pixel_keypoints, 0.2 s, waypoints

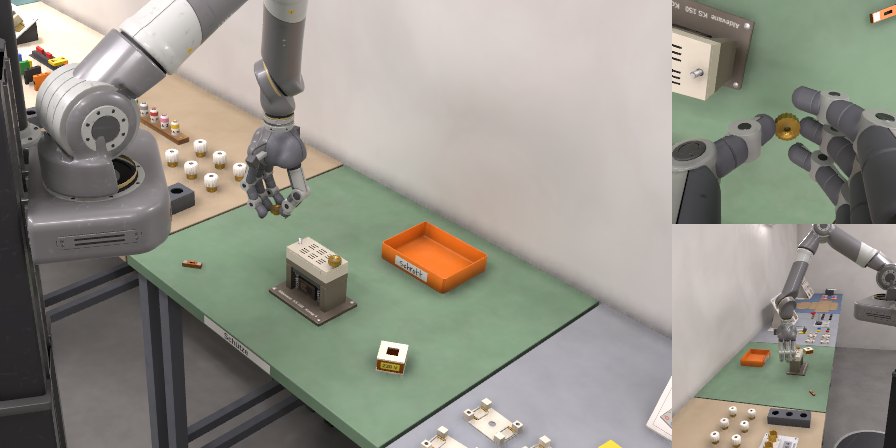R -118 -39 1939, -4 86 52, -84 -31 45, 20, tips 0 -20 175, 30 15 176, 0 24 179, -30 16 177. Base. Camera 1123, 4 -85 -52

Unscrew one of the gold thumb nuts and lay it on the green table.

R433390516436471516430463516t500506498i500500501m500490497r500500500 B500500500
